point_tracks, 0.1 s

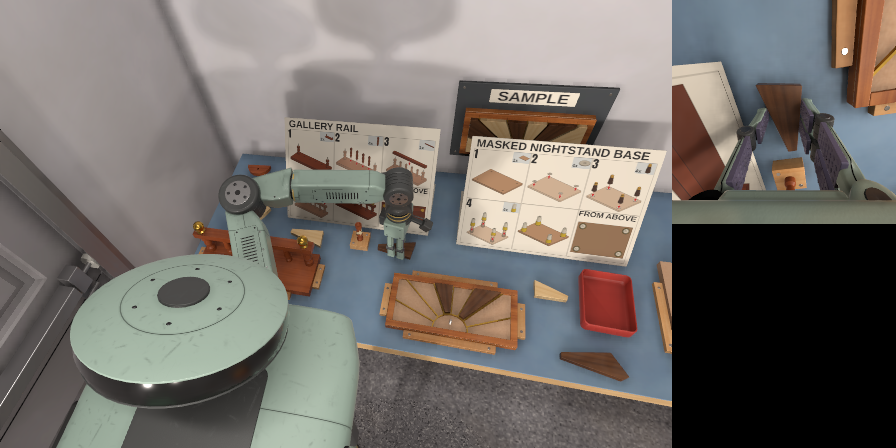R 172 58 1198, 12 58 81, -38 78 -50, 39. Base. Camera 1047, -12 -58 -81
0: (397.6, 218.6, 1.101)
1: (401.1, 235.8, 1.213)
2: (394.4, 253.0, 1.183)
base: (0.000, 0.000, 0.000)

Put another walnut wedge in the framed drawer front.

0: (397.8, 217.5, 1.097)
1: (400.8, 236.1, 1.206)
2: (395.1, 250.8, 1.181)
